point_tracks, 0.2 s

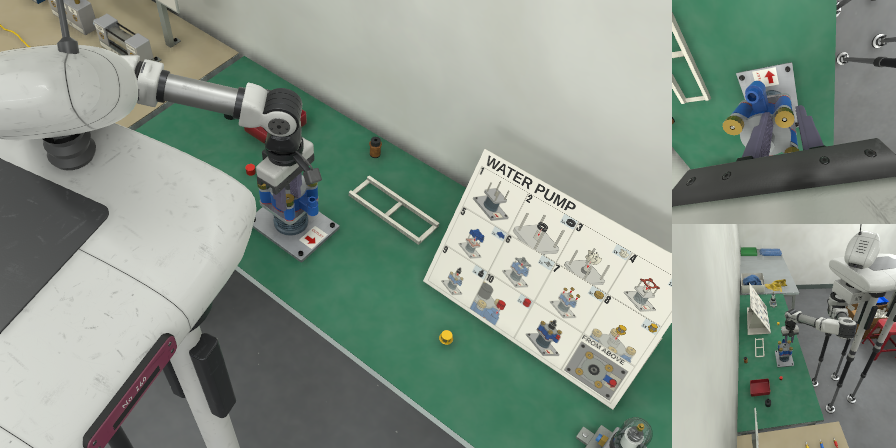R -93 -51 1455, 0 62 78, -62 61 -49, 32. Base. Camera 1250, -1 -62 -78
0: (284.0, 153.6, 1.362)
1: (296.1, 188.7, 1.468)
2: (278.7, 204.6, 1.443)
base: (0.000, 0.000, 0.000)

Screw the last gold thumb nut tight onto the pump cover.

0: (284.0, 153.6, 1.362)
1: (293.2, 191.3, 1.464)
2: (281.5, 202.0, 1.447)
